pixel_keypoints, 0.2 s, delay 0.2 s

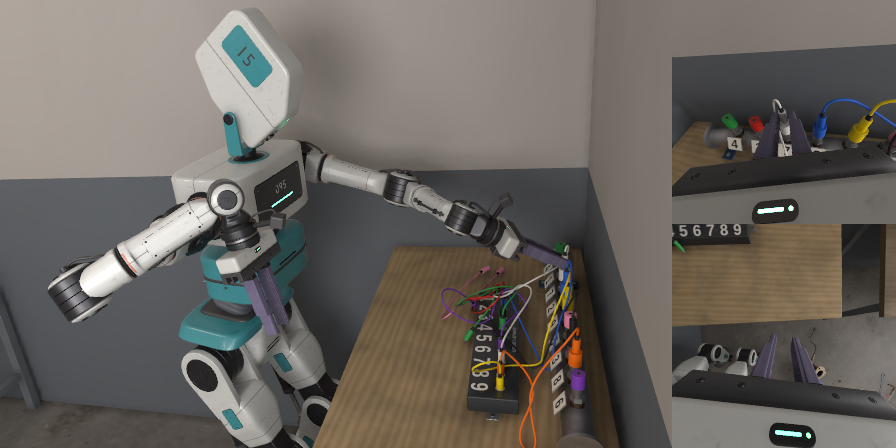R -112 187 1168, 33 91 27, -44 39 -81, 27. L 517 84 1429, 92 37 15, 0 39 -92, 17. Base. Camera 1659, -11 -92 -39

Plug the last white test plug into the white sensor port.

R417562500 L677524500723554505720549494 B500500500
